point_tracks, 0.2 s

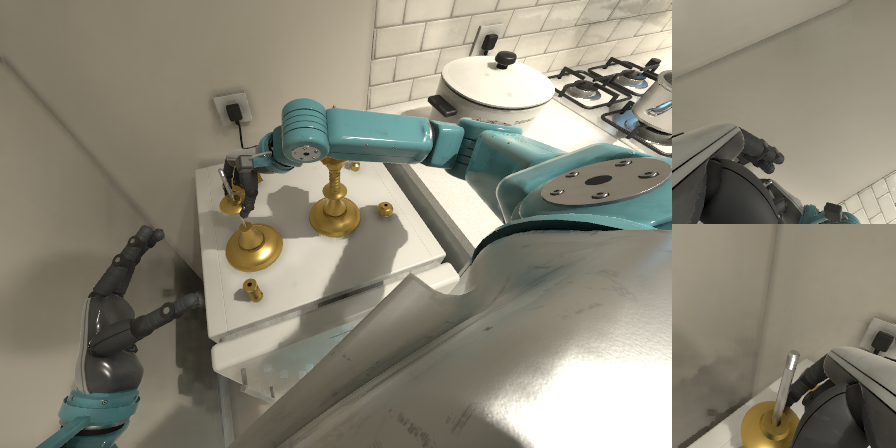R -194 -45 529, -38 76 52, -63 -63 46, 33, tips 15 13 124, 15 78 126, 6 44 63. L -197 50 316, 69 -71 10, 67 59 -44, 96, tips 15 12 123, 21 -106 124, 4 -106 125. Base. Head -43 53. Camera 561, 0 -60 -80
0: (248.2, 142.9, 0.466)
1: (241.6, 207.9, 0.517)
2: (228.9, 191.9, 0.541)
3: (0.015, 0.013, 0.124)
4: (0.015, 0.078, 0.126)
5: (0.006, 0.044, 0.063)
10: (83.3, 344.9, 0.304)
11: (186.6, 302.1, 0.290)
12: (146.4, 235.5, 0.342)
13: (0.015, 0.012, 0.123)
14: (0.021, -0.106, 0.124)
15: (0.004, -0.106, 0.125)
base: (0.000, 0.000, 0.000)
head: (-0.743, 0.929)

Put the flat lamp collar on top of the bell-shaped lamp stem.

0: (252.9, 158.5, 0.493)
1: (244.4, 216.6, 0.547)
2: (235.5, 205.1, 0.565)
3: (0.016, 0.033, 0.122)
4: (0.017, 0.059, 0.123)
5: (0.006, 0.045, 0.063)
10: (83.5, 345.0, 0.304)
11: (186.8, 302.1, 0.290)
12: (146.5, 235.5, 0.342)
head: (-0.741, 0.928)
